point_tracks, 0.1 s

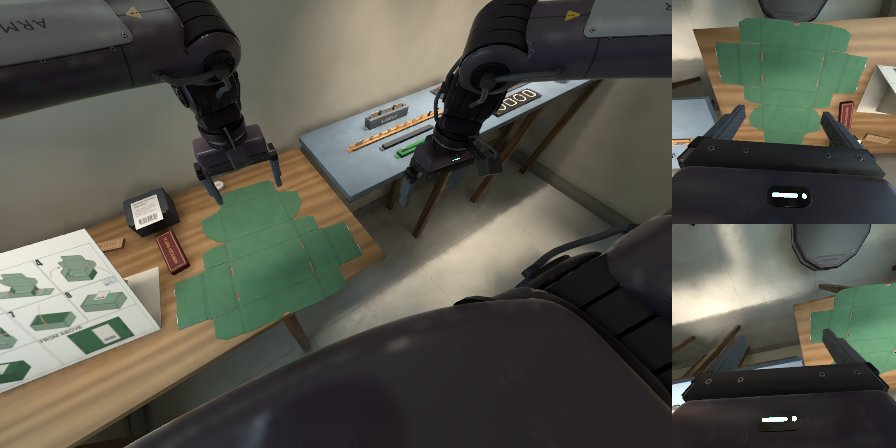R 196 -69 533, -1 57 82, -91 33 -23, 110. L -177 -72 512, 0 57 82, -91 34 -23, 110. Base. Camera 695, 0 -57 -82
0: (449.2, 143.3, 0.434)
1: (452.5, 181.4, 0.548)
2: (401.4, 199.8, 0.518)
10: (226.9, 137.5, 0.414)
11: (214.9, 197.5, 0.497)
12: (278.6, 178.1, 0.527)
base: (0.000, 0.000, 0.000)

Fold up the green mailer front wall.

0: (452.4, 145.7, 0.437)
1: (453.9, 183.2, 0.552)
2: (403.2, 200.7, 0.521)
10: (227.1, 137.5, 0.413)
11: (214.9, 197.5, 0.497)
12: (278.7, 178.1, 0.527)
base: (0.000, 0.000, -0.001)
